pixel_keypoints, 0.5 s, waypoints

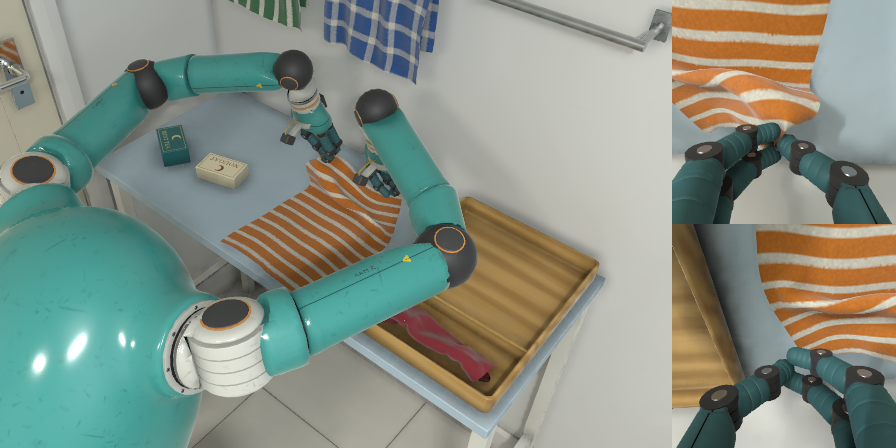R 113 -66 1333, 19 53 83, -75 -46 47, 0, tips 0 0 144, 12 10 145, -12 5 147. L -26 -152 1425, 22 54 81, -75 -44 49, 0, tips 0 3 146, 12 -11 146, -12 -9 148. Base. Camera 966, 1 -73 -68

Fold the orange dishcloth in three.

R549389514564453509549441515t500478502i500514502m500517500 L473334502t500493497i500503499m500508497
